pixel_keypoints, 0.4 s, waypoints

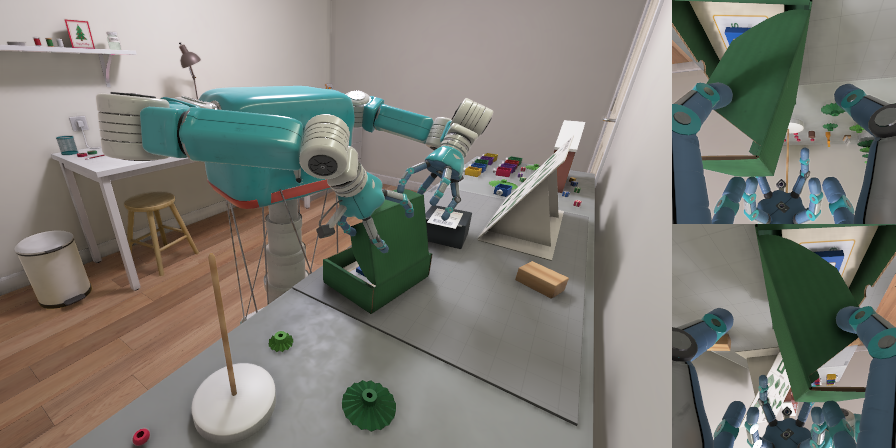R 83 -3 633, 46 50 73, -5 -81 58, 99, tips 0 -56 123, 58 0 123, 0 56 123, -56 0 123. L 190 -48 721, -50 86 -6, 86 50 9, 99, tips 0 56 124, 57 0 123, 0 -56 123, -57 0 123. Base. Camera 464, 2 -90 -43

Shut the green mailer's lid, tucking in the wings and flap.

R513439538545534520536460532t500500500i499500500m500501500r500500500 L602398512603489502553448511t500500500i499500500m500500500r500500500
